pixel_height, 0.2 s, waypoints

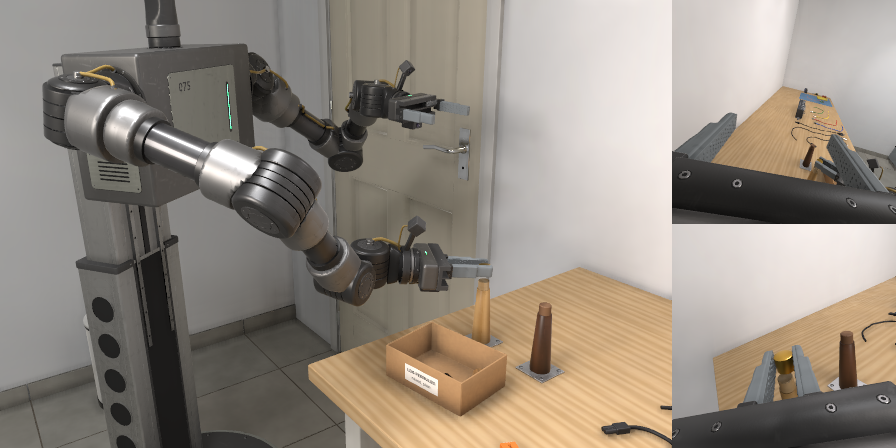R 252 432 1004, 100 9 4, 4 0 -100, 21. L 229 198 1284, 68 7 -73, -73 3 -68, 110. Camera 586, -1 32 95, 100 3 0

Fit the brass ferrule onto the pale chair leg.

R482267152500500497479 L446113388
